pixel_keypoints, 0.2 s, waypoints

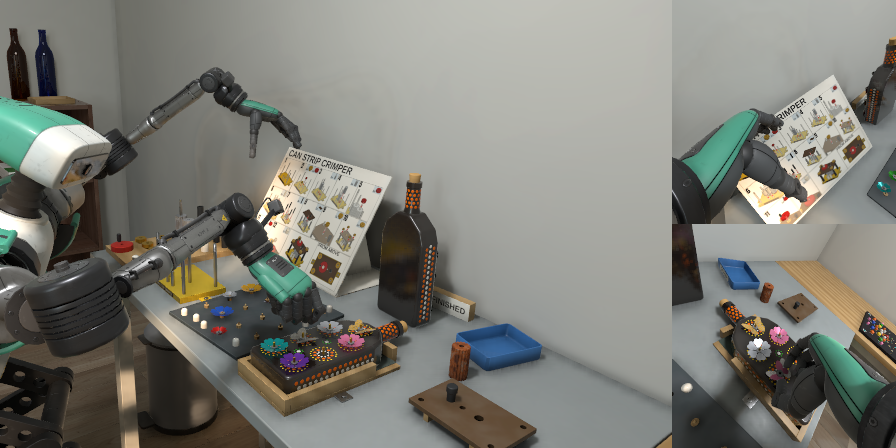R -67 171 1022, 5 89 45, 87 18 -47, 10, tips 17 29 106, 18 63 108, 7 44 71, -10 40 63, -21 40 57. L -150 -187 1448, 24 97 6, -93 25 -28, 96, tips 15 12 123, 21 -106 124, 4 -106 125, -13 -107 122, -28 -104 102. Base. Camera 555, 4 -95 -30

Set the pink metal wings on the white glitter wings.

R456558499458644497468651496t500501499i500498499m500500500r500500500l500500500 L427315500 B500500500
